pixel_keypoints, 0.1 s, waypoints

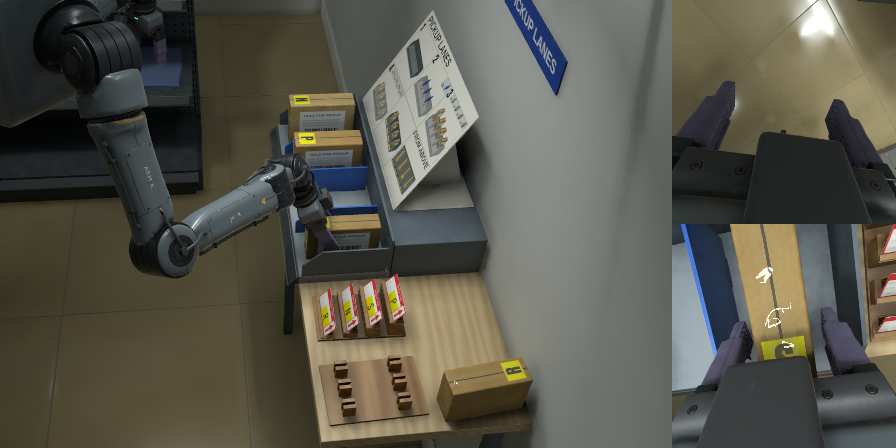R -17 17 1825, 39 60 69, 13 71 -69, 71. L -499 -461 2165, -7 70 71, 75 51 -43, 94. Base. Camera 1397, 7 -70 -71

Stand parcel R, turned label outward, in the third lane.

R468456497489485497493529497 L308180500 B500500500
